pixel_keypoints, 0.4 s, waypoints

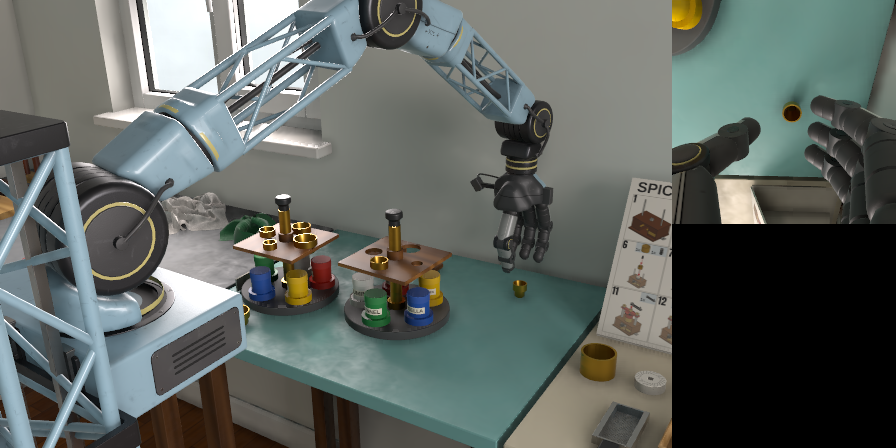R 366 62 1489, 4 93 35, 62 -30 73, 51, tips 0 -38 176, 30 36 178, 0 37 178, -30 36 178. Camera 713, -5 -93 -36

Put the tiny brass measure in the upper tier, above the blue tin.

R684487512673578512692560512t500500500i500500500m500500499r500499500
